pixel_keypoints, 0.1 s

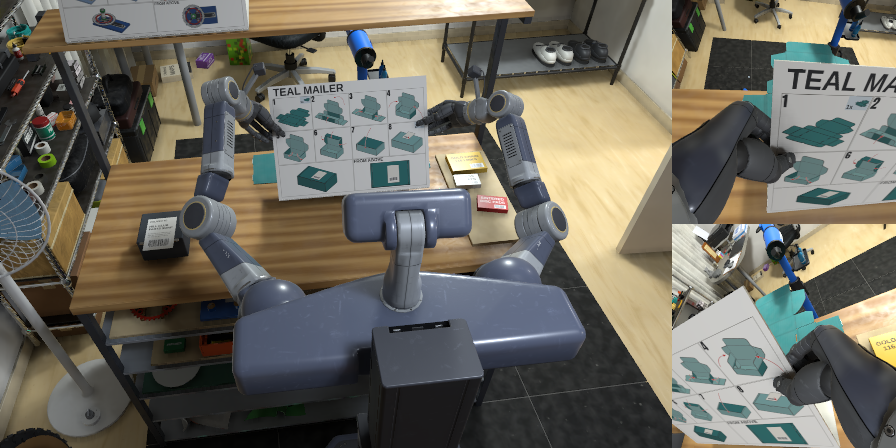R 228 -277 1412, -90 34 28, 10 -45 89, 0, tips 14 41 124, 19 54 125, 2 52 125, -12 52 121, -27 49 108. L -148 -244 1387, 68 54 50, 31 41 -86, 0, tips 16 -40 123, 20 -52 125, 4 -53 126, -13 -54 122, -27 -51 109. Base. Camera 1926, -2 -71 -71

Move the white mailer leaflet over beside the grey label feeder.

R624319500582348497582343502t501521491i501486494m502491495r500499499l500500500 L409318500444363500442360500t502481492i499513495m501507496r501503499l500500500 B502523500
